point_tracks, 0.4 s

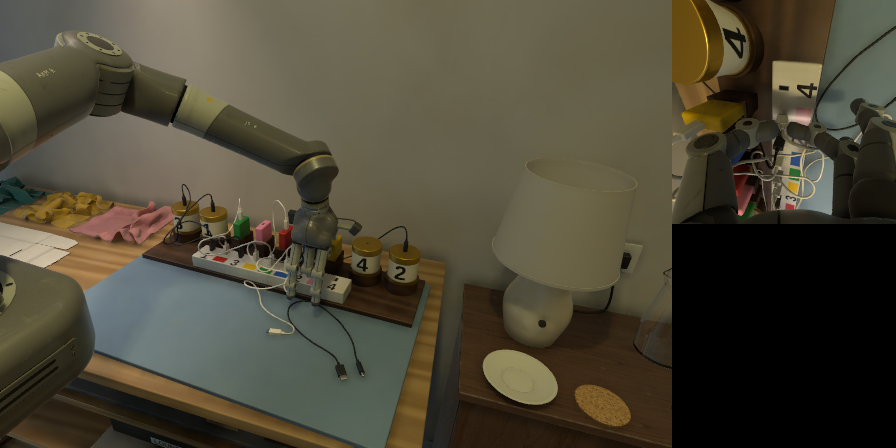R -41 103 994, 2 79 62, -34 58 -74, 9, tips 0 -19 159, 30 95 176, 0 13 161, -30 95 176. Base. Camera 627, 4 -89 -45
0: (315.6, 226.8, 0.920)
1: (320.1, 261.9, 1.005)
2: (315.6, 269.9, 0.983)
3: (0.000, -0.019, 0.159)
4: (0.030, 0.095, 0.176)
5: (0.000, 0.013, 0.161)
6: (-0.030, 0.095, 0.176)
base: (0.000, 0.000, 0.000)

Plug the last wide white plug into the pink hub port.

0: (314.7, 232.9, 0.928)
1: (318.6, 268.1, 1.011)
2: (315.5, 273.7, 0.996)
3: (0.000, 0.005, 0.142)
4: (0.030, 0.094, 0.177)
5: (0.000, -0.022, 0.133)
6: (-0.030, 0.094, 0.176)
